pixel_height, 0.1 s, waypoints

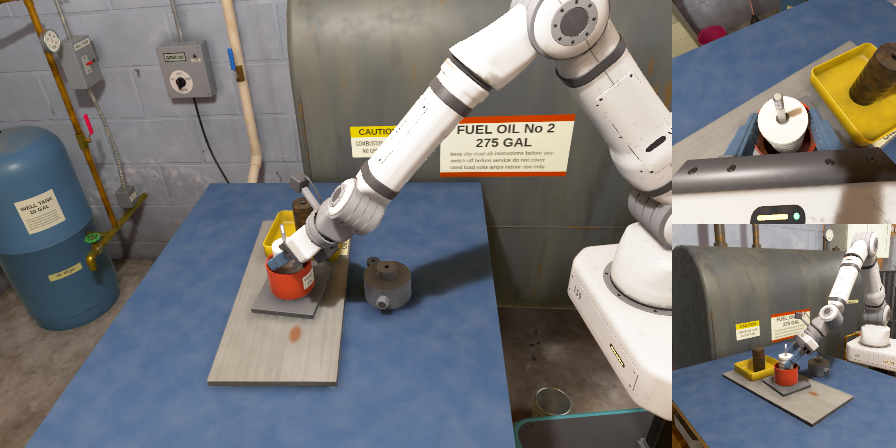R -145 574 786, -61 66 43, 57 0 82, 58. Camera 679, -5 55 83, 100 9 0

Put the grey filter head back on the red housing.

R287231154500499500500
